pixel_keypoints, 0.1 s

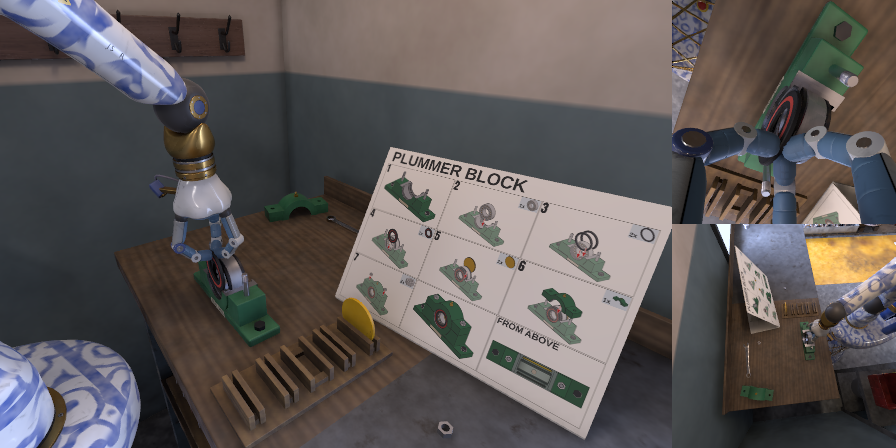R -207 55 652, 4 88 47, 78 -32 53, 2, tips 0 -12 132, 5 4 132, -6 4 132. Base. Camera 1292, 1 -90 -43

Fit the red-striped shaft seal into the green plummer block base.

R366455504375553505384547501t500506497i494495495m508495493
